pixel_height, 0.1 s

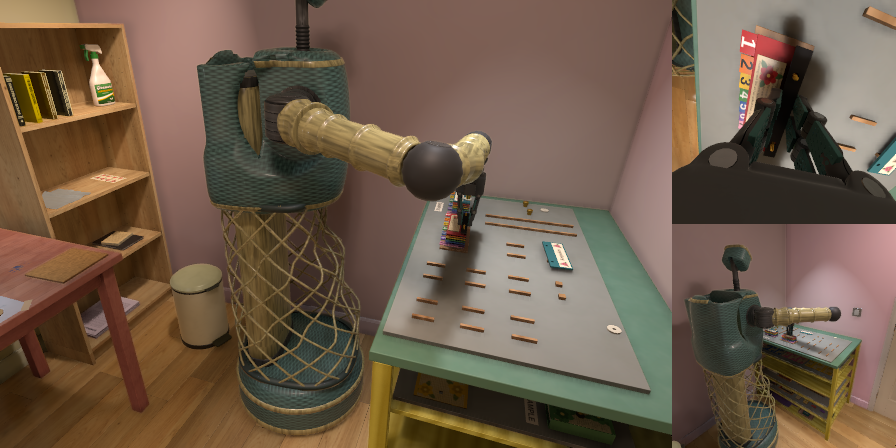R 413 545 1193, 0 100 0, 95 0 -32, 17. Base. Camera 632, 0 43 90, 100 0 0

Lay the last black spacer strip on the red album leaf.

R465217087500500500540 B500500500
